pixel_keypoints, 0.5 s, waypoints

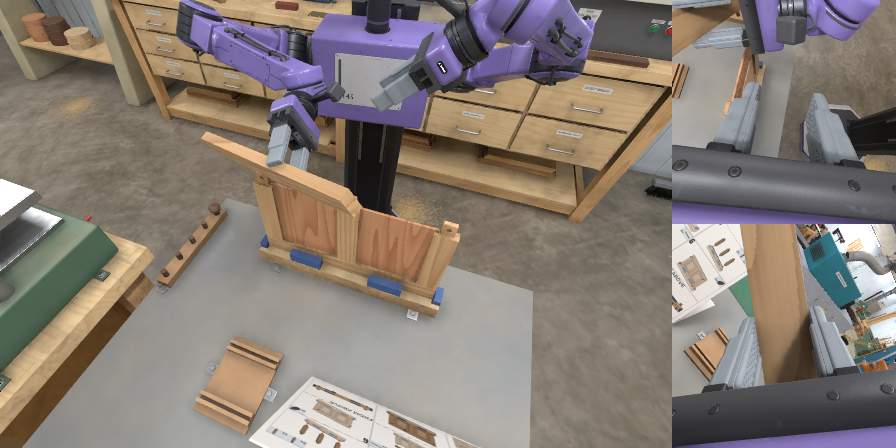R -83 -91 554, -10 87 -49, -45 -48 -75, 45. L 81 -212 541, -69 26 68, 32 -73 61, 44. Base. Camera 752, -1 -63 -78

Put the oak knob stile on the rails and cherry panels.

R526363586541439561543405577 L575253467531324493519356494 B500500500
